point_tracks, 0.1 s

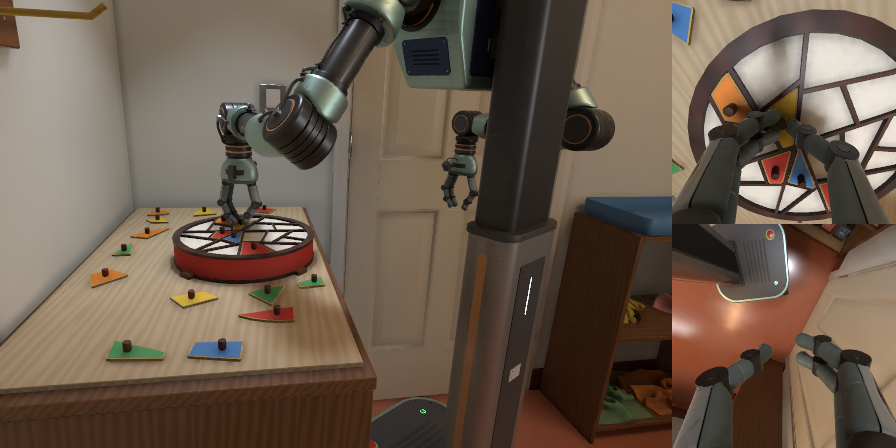R 366 -61 1312, -4 96 29, -60 -25 76, 25, tips 0 -22 146, 12 21 146, -12 21 146. L -228 -14 1059, -3 96 29, 96 11 -27, 5, tips 0 10 145, 12 -12 147, -12 -11 146. Base. Camera 382, 3 -96 -29
0: (462.6, 162.3, 1.277)
1: (464.0, 204.1, 1.295)
2: (451.6, 200.7, 1.330)
3: (0.000, -0.022, 0.146)
4: (0.012, 0.021, 0.146)
5: (-0.012, 0.021, 0.146)
10: (238.4, 167.7, 1.024)
11: (244.7, 217.8, 1.055)
12: (235.4, 216.7, 1.062)
13: (0.000, 0.010, 0.145)
14: (0.012, -0.012, 0.147)
15: (-0.012, -0.011, 0.146)
base: (0.000, 0.000, 0.000)

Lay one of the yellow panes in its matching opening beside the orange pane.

0: (462.5, 162.3, 1.278)
1: (463.9, 204.0, 1.295)
2: (451.6, 200.7, 1.330)
4: (0.012, 0.021, 0.147)
5: (-0.012, 0.021, 0.147)
10: (238.4, 167.7, 1.024)
11: (243.9, 217.7, 1.056)
12: (236.1, 216.8, 1.061)
13: (0.000, 0.008, 0.144)
14: (0.012, -0.008, 0.146)
15: (-0.012, -0.012, 0.146)
